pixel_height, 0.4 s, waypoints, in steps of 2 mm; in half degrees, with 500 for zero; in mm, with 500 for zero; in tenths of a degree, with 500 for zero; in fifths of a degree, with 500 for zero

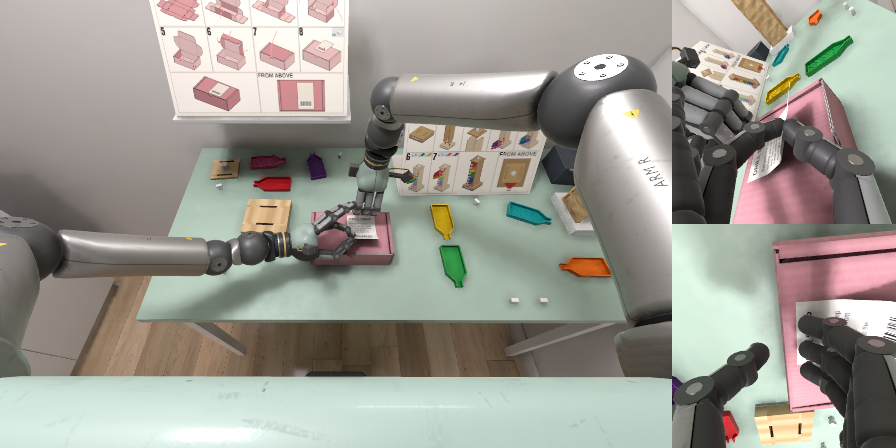R 76 605 471, -12 99 -6, 0 -6 -100, 24, tips 0 -22 145, 23 21 147, 0 20 147, -23 21 147. L 34 596 358, 96 17 22, 3 72 -70, 0, tips 0 6 143, 23 -85 142, 0 -5 146, -23 -77 145. Base. Head 0 56. Camera 1505, 0 83 56, 100 0 0

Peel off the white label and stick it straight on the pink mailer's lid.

R362211437501500498501t500499500i500500500m500500500r500500500 L349237454500500500501t500483491i500500500m500534476r500499500 B500500500
